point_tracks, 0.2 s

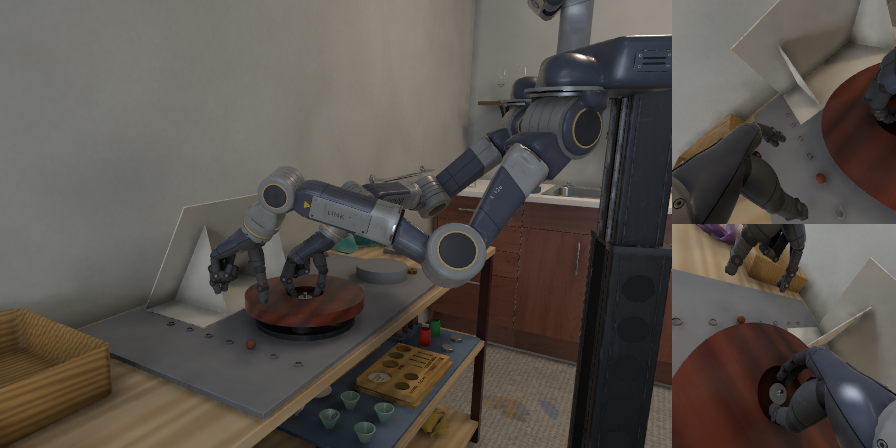R -69 153 1110, -1 98 20, -99 2 -15, 34, tips 15 21 124, 23 71 125, 6 71 125, -10 41 60, -22 41 54. L -181 129 940, -1 98 20, 85 11 -51, 92, tips 15 7 124, 24 -101 126, 6 -101 125, -10 -40 66, -22 -39 60. Base. Camera 455, 1 -98 -20
0: (304.6, 239.0, 1.086)
1: (316.5, 290.1, 1.114)
2: (292.5, 291.0, 1.106)
3: (0.015, 0.021, 0.124)
4: (0.023, 0.071, 0.125)
5: (0.006, 0.071, 0.125)
6: (-0.010, 0.041, 0.060)
7: (-0.022, 0.041, 0.054)
10: (238.6, 229.0, 0.915)
11: (263.5, 295.7, 0.911)
12: (219.4, 285.0, 0.969)
13: (0.015, 0.007, 0.124)
14: (0.024, -0.101, 0.126)
15: (0.006, -0.101, 0.125)
16: (-0.010, -0.040, 0.066)
17: (-0.022, -0.039, 0.060)
base: (0.000, 0.000, 0.000)

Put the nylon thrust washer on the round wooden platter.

0: (304.5, 238.9, 1.086)
1: (316.9, 290.1, 1.114)
2: (292.1, 291.0, 1.105)
3: (0.015, 0.022, 0.124)
5: (0.006, 0.074, 0.125)
7: (-0.021, 0.040, 0.054)
10: (238.5, 229.1, 0.916)
11: (263.4, 295.8, 0.911)
12: (219.2, 285.1, 0.969)
14: (0.024, -0.100, 0.126)
16: (-0.010, -0.041, 0.066)
17: (-0.021, -0.039, 0.059)
